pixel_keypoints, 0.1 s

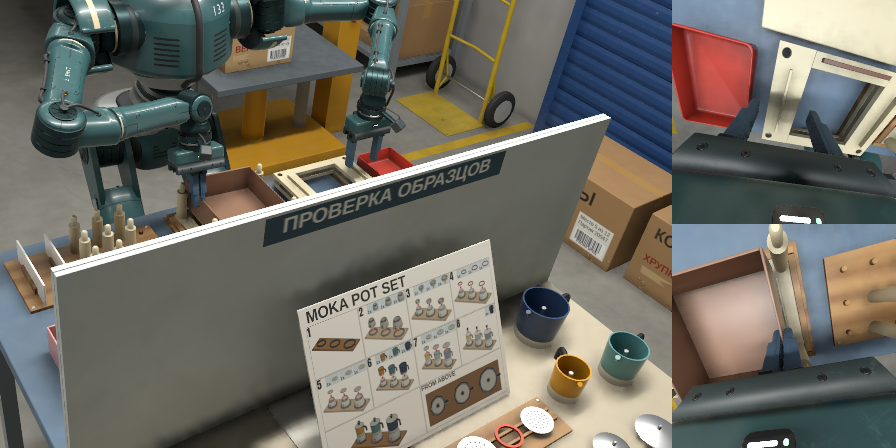R -298 -52 1708, -2 92 39, -80 22 -56, 3. L 63 -160 1938, -14 80 58, -80 25 -55, 66. Base. Camera 1067, 14 -80 -58

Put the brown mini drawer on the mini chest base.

R361387502367465501360467504 B500500500
